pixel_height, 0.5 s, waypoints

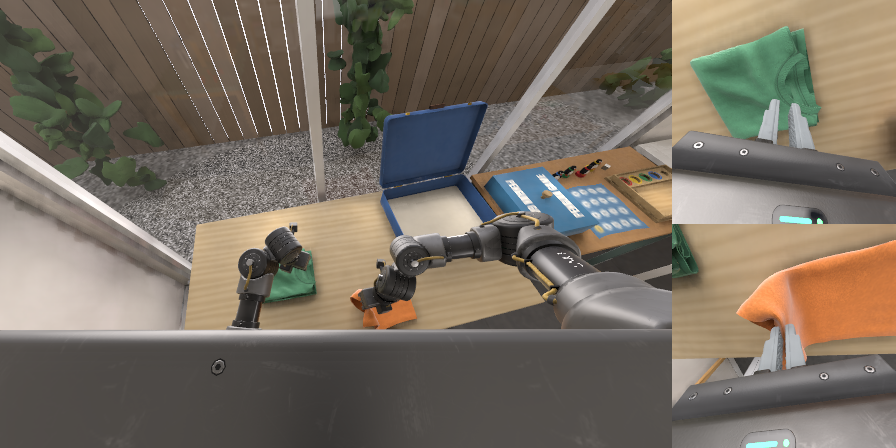R 106 744 161, -20 98 -4, 95 20 24, 6. L -139 723 288, -3 99 14, 95 7 -30, 14. Base. Head 0 58. Camera 840, 0 85 53, 100 0 0

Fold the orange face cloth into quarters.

R378301104497500512499 L294264118 B500500500
